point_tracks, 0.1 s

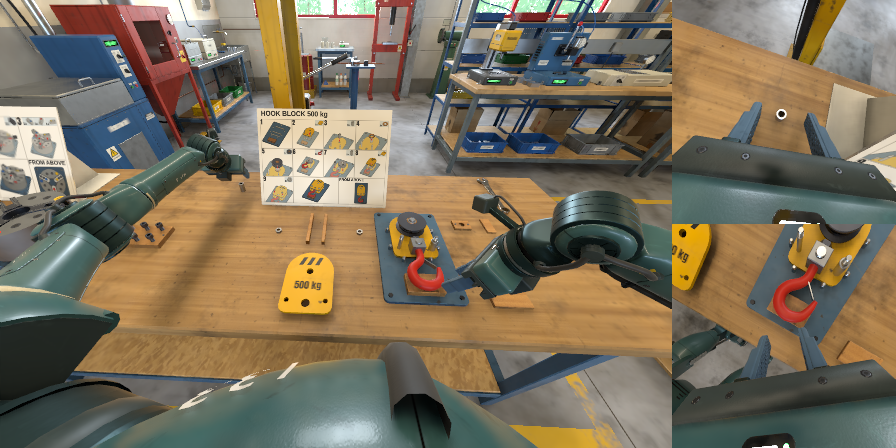R 225 101 415, -23 47 85, 77 -45 45, 40. L -342 -168 769, -6 9 99, 100 -3 6, 60. Base. Head 14 43. Camera 1338, 0 -73 -68
0: (515.4, 255.3, 0.313)
1: (447.5, 287.1, 0.402)
2: (464.5, 268.9, 0.429)
10: (219.5, 161.2, 0.650)
11: (247.3, 173.8, 0.772)
12: (223.4, 174.2, 0.767)
base: (0.000, 0.000, 0.000)
head: (0.253, 0.752)

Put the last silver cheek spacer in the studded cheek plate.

0: (516.8, 258.9, 0.309)
1: (448.2, 291.1, 0.397)
2: (464.9, 272.3, 0.424)
10: (219.6, 161.3, 0.650)
11: (247.4, 173.9, 0.772)
12: (223.5, 174.3, 0.767)
